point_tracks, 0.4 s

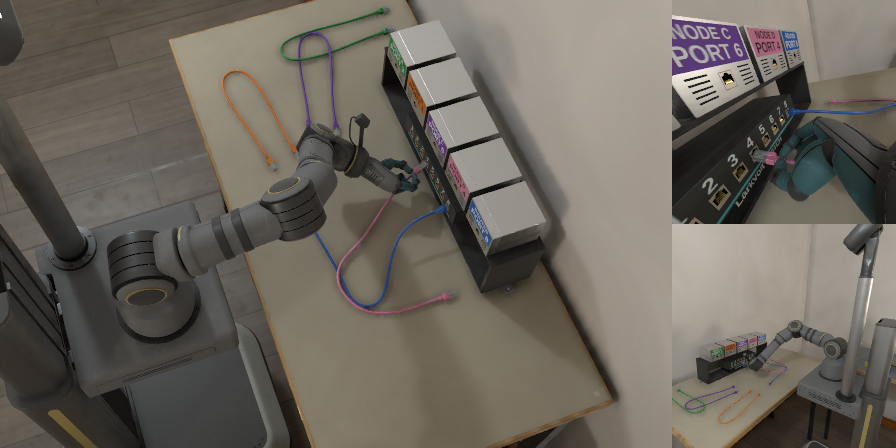R 158 -101 1739, 77 -14 63, 44 83 -35, 0, tips 14 32 91, 16 47 93, 5 38 53. Base. Camera 2351, 2 -45 -89
0: (369.3, 179.4, 1.663)
1: (411.0, 169.1, 1.742)
2: (415.6, 177.1, 1.735)
3: (0.014, 0.032, 0.091)
4: (0.016, 0.047, 0.093)
5: (0.005, 0.038, 0.053)
base: (0.000, 0.000, 0.000)

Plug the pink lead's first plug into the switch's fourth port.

0: (370.8, 182.0, 1.663)
1: (412.4, 171.7, 1.742)
2: (417.1, 179.8, 1.735)
3: (0.020, 0.058, 0.067)
4: (0.023, 0.019, 0.066)
